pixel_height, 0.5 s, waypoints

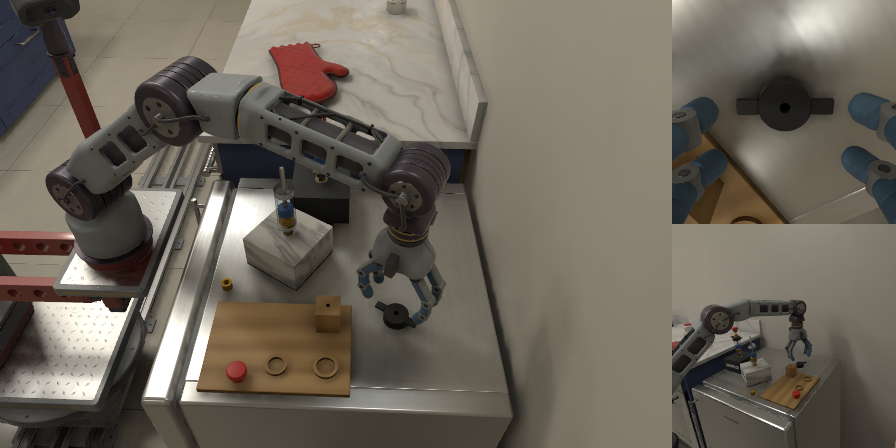R 104 679 516, 0 100 0, 84 0 -55, 76, tips 18 -46 146, 18 46 147, -18 45 147, -18 -46 147. Base. Camera 746, 0 70 71, 100 0 0

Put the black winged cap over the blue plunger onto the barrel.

R397302045500500500488t500508500i500493500m500493500r500507500 B500500500
